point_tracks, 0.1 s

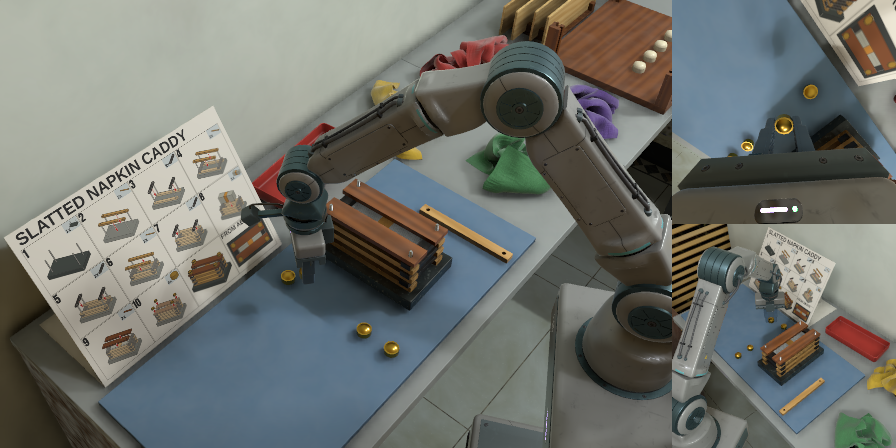R -50 79 1286, -1 69 72, -19 -71 68, 24. Base. Camera 1091, 0 -68 -73
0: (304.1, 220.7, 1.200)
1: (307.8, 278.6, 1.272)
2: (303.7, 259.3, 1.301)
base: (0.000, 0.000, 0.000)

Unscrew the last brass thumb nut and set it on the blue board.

0: (302.2, 242.5, 1.224)
1: (302.9, 292.5, 1.305)
2: (304.7, 283.7, 1.318)
